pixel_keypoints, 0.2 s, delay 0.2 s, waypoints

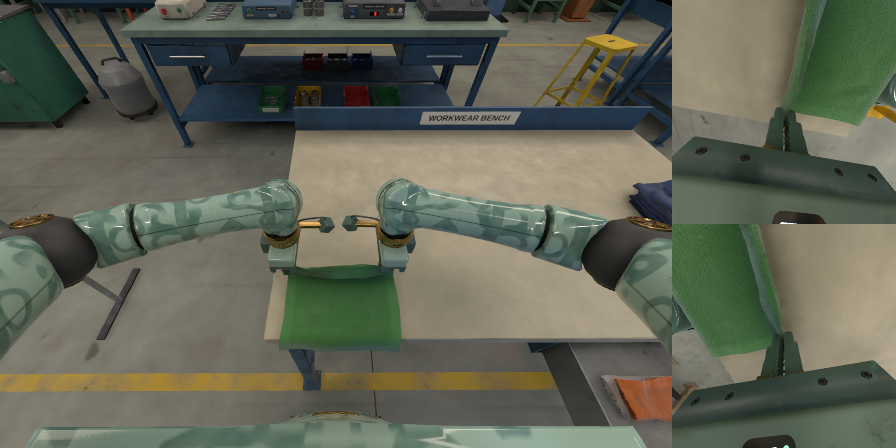R 109 96 615, -1 62 79, 0 -79 62, 4. L -103 96 614, -2 62 79, -2 79 -62, 4. Base. Head 0 52. Camera 1418, 0 -62 -78

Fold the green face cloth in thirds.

R558535461549585469548574463 L445536460453585469454575463 B500500500 E500498
